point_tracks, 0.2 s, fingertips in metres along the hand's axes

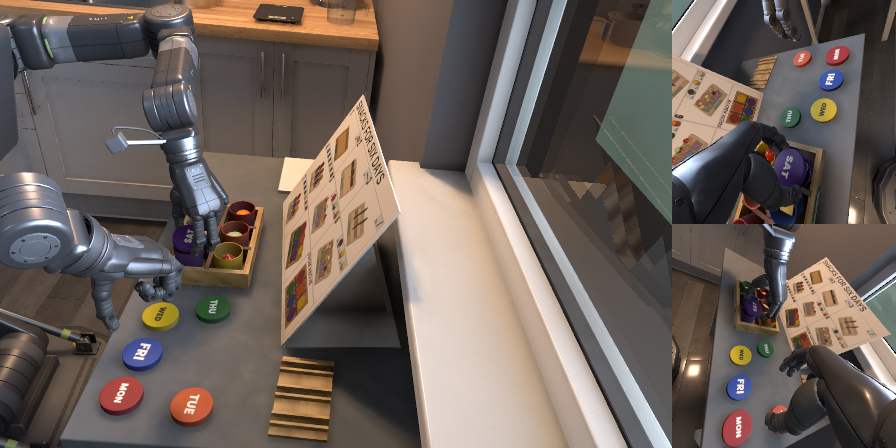R -258 107 691, -8 82 57, 59 -42 69, 62, tips 15 8 124, 24 85 126, 6 85 126, -10 40 66, -21 39 59. L -255 20 925, -25 69 68, -66 -63 41, 51, tips 15 -12 124, 24 -78 125, 6 -78 125, -10 -42 60, -21 -41 54. Base. Camera 641, 8 -82 -56
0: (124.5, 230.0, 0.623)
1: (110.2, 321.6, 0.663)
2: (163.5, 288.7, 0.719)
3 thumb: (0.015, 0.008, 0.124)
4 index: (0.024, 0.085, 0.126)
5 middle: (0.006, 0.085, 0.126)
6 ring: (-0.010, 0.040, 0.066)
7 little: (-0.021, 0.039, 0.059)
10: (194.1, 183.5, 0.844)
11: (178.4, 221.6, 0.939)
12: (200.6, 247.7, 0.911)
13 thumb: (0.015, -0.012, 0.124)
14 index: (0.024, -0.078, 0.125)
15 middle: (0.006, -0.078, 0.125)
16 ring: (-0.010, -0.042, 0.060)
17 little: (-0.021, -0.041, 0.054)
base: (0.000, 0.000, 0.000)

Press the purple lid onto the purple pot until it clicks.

0: (124.5, 230.1, 0.623)
1: (110.2, 321.7, 0.663)
2: (163.5, 288.8, 0.719)
3 thumb: (0.015, 0.007, 0.124)
7 little: (-0.022, 0.039, 0.059)
10: (193.9, 186.4, 0.848)
11: (181.1, 226.8, 0.941)
12: (198.3, 247.3, 0.918)
13 thumb: (0.016, -0.026, 0.123)
14 index: (0.024, -0.073, 0.124)
15 middle: (0.006, -0.073, 0.123)
16 ring: (-0.010, -0.042, 0.058)
17 little: (-0.022, -0.041, 0.052)
